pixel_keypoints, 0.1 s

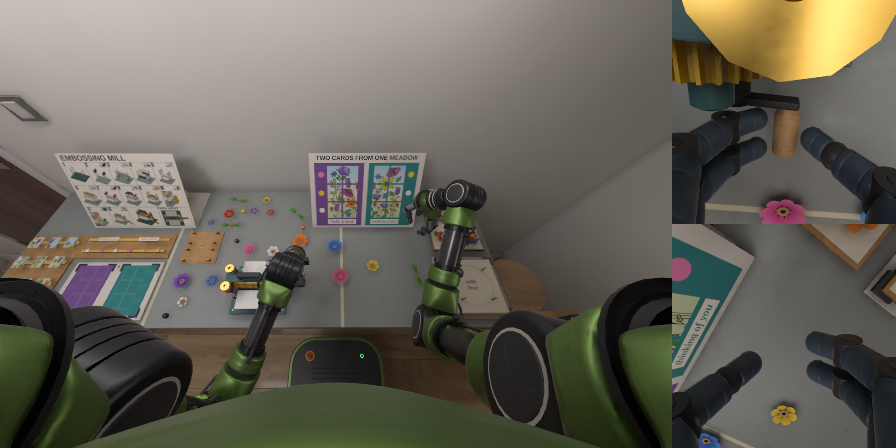R 284 3 792, 0 54 84, 65 64 -41, 31, tips 0 -25 145, 12 24 147, -12 23 146. L -123 174 771, 1 54 84, -1 -84 54, 23, tips 0 21 145, 12 -20 147, -12 -19 146. Base. Head 0 57. Camera 801, 0 -54 -84

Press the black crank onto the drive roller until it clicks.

R590469500t500500500i500501500m500501500 L458552490464562495463585487t500501501i500499500m500499501 B500500500
